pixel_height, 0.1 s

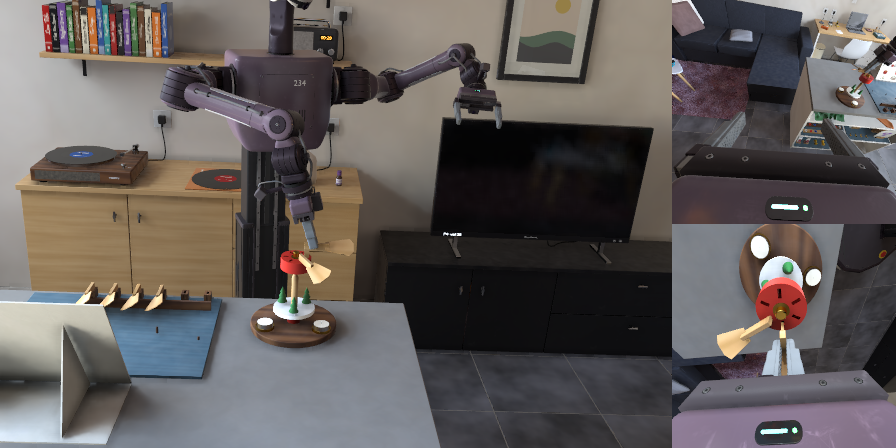R -20 628 1508, 29 96 1, -2 0 100, 7. L 447 435 2033, -1 53 -85, -100 -5 -2, 110. Base. Camera 855, 2 36 93, 100 -5 0

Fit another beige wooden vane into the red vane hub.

R312243223500500500493 L478121420 B500500500
